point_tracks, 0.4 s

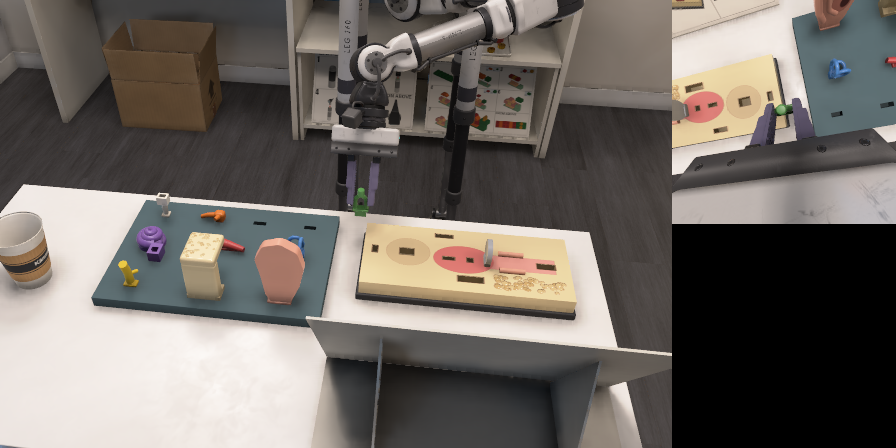R 43 -44 1114, -7 99 15, -99 -9 10, 24. Base. Camera 813, 0 -76 -65
0: (365.6, 126.3, 1.096)
1: (372.7, 198.2, 1.112)
2: (347.3, 196.0, 1.116)
base: (0.000, 0.000, 0.000)

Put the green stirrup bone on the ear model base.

0: (423.3, 140.9, 1.067)
1: (423.4, 213.9, 1.083)
2: (410.5, 212.8, 1.086)
